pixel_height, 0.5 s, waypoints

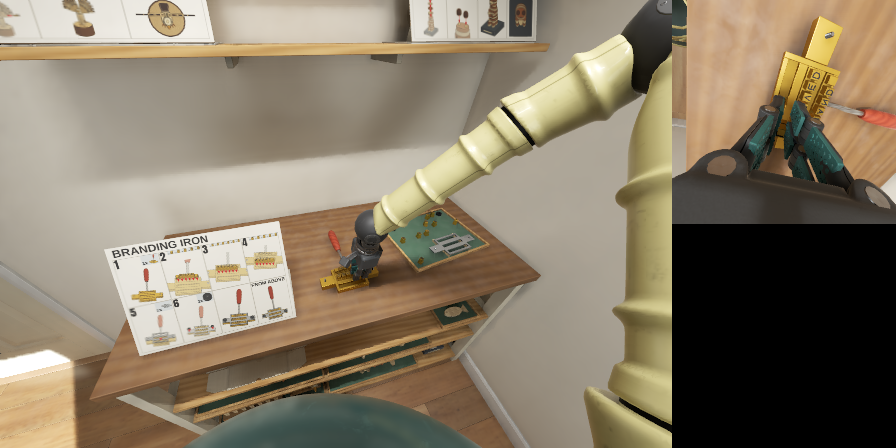R 76 589 462, -6 98 17, -29 -17 94, 12. Base. Camera 663, 0 64 77, 100 0 0

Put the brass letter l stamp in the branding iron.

R358274061500500499488 B500500500
